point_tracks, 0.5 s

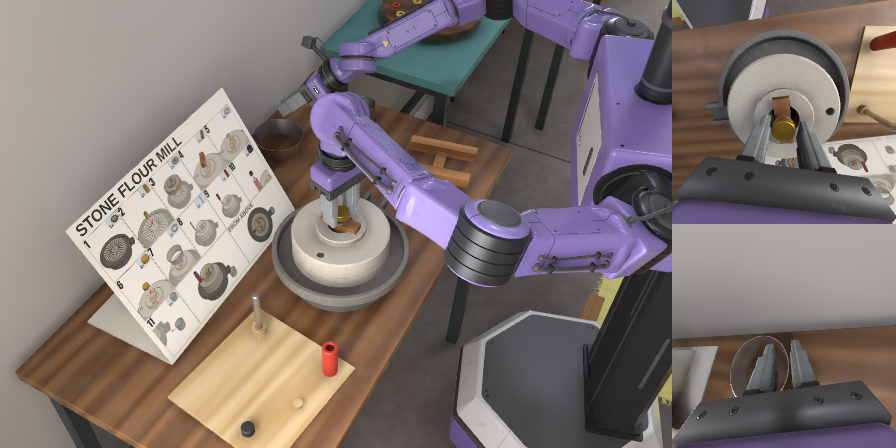R -113 -267 1626, -77 41 49, 25 -51 82, 22. L 7 -21 1268, 0 69 72, -72 50 -48, 38. Camera 1065, 0 -69 -72
0: (325.5, 78.4, 1.567)
1: (282.4, 109.0, 1.608)
2: (288.1, 102.1, 1.643)
10: (339.2, 159.7, 1.181)
11: (327.2, 219.1, 1.254)
12: (350.9, 203.0, 1.282)

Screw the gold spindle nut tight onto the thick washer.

10: (339.7, 160.0, 1.181)
11: (334.5, 213.1, 1.265)
12: (344.6, 209.4, 1.271)
